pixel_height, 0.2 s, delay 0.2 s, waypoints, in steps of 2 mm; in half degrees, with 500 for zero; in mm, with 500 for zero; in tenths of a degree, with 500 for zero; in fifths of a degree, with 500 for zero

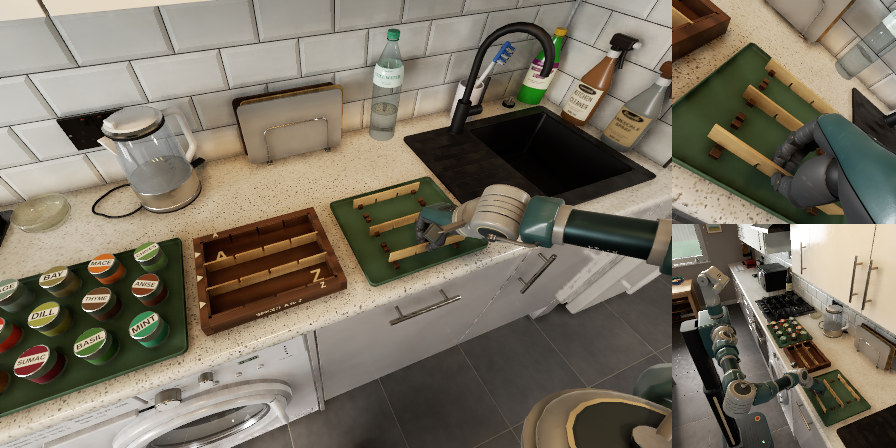R 201 545 418, 0 100 -1, -35 1 94, 0, tips 15 40 124, 23 56 125, 6 55 125, -10 40 59, -21 40 54. Base. Head -20 49. Camera 1507, 0 75 66, 100 0 0

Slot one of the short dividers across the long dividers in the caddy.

R407236497499517500499t500505498i499496498m500497499r500501498l500501498 B500500500
